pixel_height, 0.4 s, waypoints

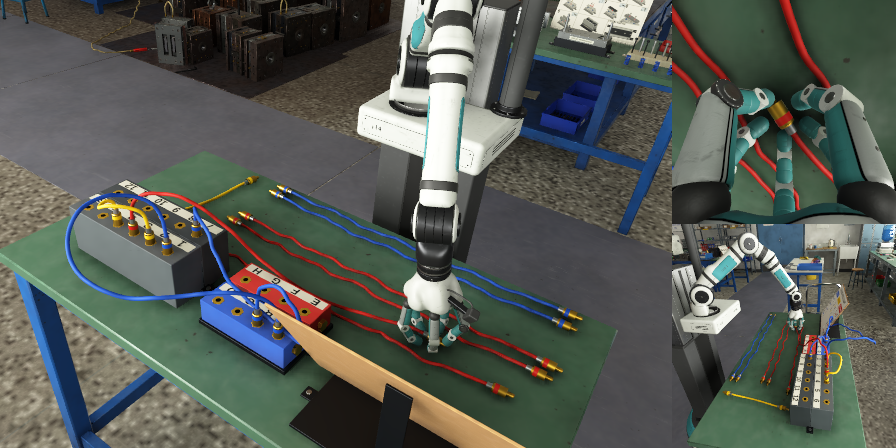R 229 781 771, 12 99 -5, -92 13 37, 37, tips 0 -29 146, 24 -8 147, 15 20 147, -15 21 147, -24 -8 147. Base. Camera 798, 4 57 82, 100 -6 0

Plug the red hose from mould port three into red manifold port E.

R429334018496500489490t500500500i492502500m495494500r505493500l507503500 B500500500
